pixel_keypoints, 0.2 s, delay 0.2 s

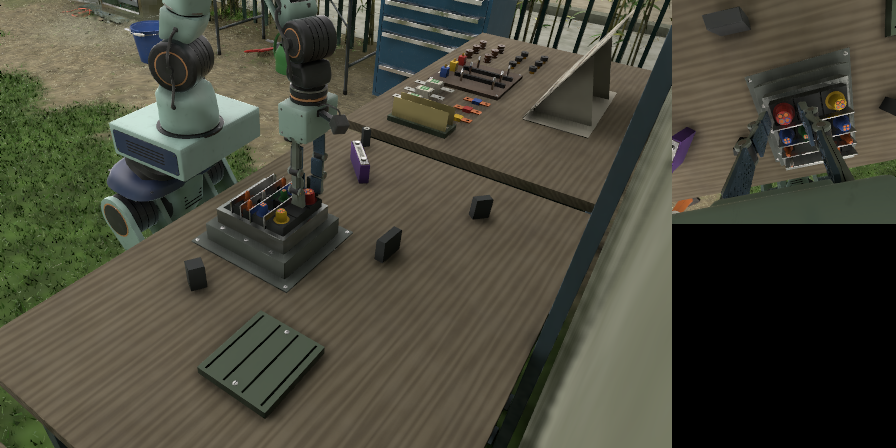R -53 -66 984, -4 80 60, -56 48 -68, 46. Base. Camera 660, 5 -80 -60

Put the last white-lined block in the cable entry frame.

R473340486482418487462439487 B500500500
